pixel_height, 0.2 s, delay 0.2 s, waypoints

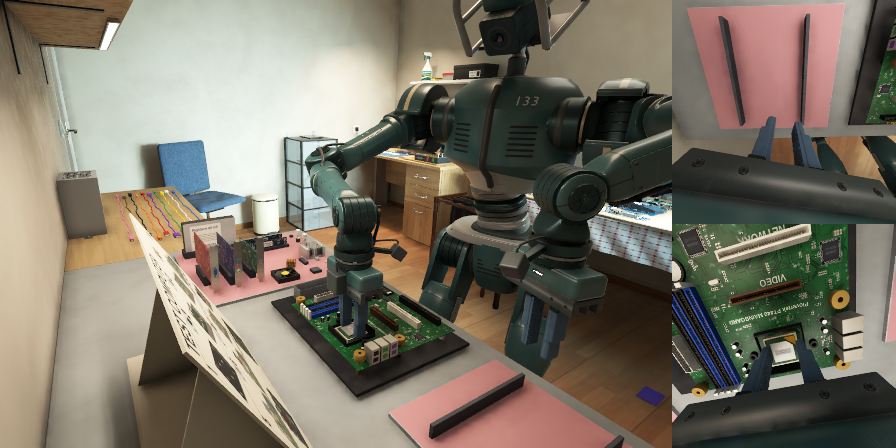R 33 391 615, 0 100 0, 52 0 -85, 34. L 280 312 452, 1 100 0, -29 0 96, 24. Base. Camera 443, 0 31 95, 100 -1 0

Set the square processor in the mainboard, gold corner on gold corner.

R347303073500514500535 L539341132 B499500500
